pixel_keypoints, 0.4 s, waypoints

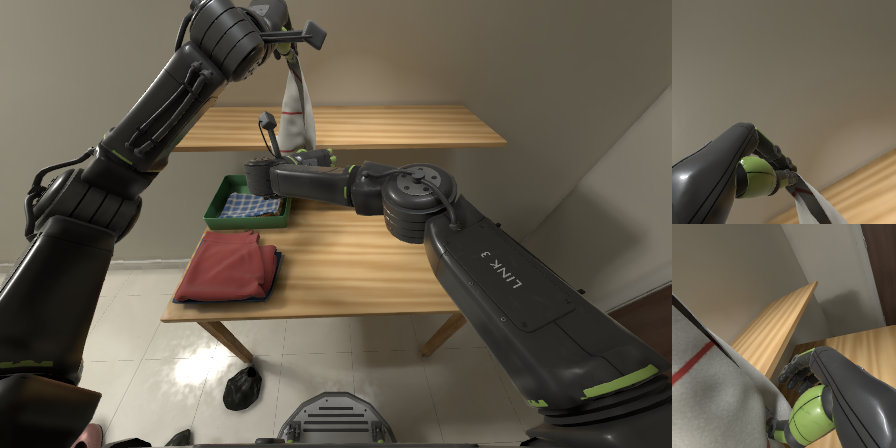R -60 -194 622, -11 -41 91, 99 -8 8, 44, tips 15 17 124, 21 76 125, 4 76 126, -13 76 121, -27 78 109. L -93 -344 454, 12 -10 99, 0 99 10, 0, tips 17 -42 126, 23 -52 126, 8 -49 126, -13 -47 122, -28 -49 109. Base. Head 0 46. Camera 681, 0 -69 -72

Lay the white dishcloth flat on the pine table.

R472406494459398494485395495t500500500m500500500l500500500 L428168500t501468485i496519492m497510494r500500500l500500500 B500500500
